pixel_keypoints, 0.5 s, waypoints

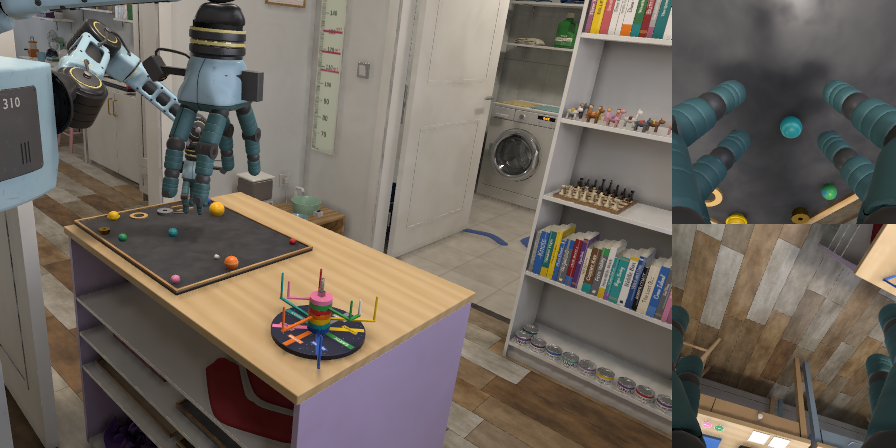R -141 -58 637, -9 93 35, 30 -31 90, 112, tips 19 -66 131, 19 66 131, -19 66 131, -19 -66 131. L -392 -52 1516, -9 93 34, 1 34 -94, 46, tips 19 31 131, 19 -31 131, -19 -31 131, -19 31 131. Base. Camera 1400, 9 -93 -35

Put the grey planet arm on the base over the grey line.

R381268501 L329396601325458599333447599i500500500m500500500r500500500 B500500500
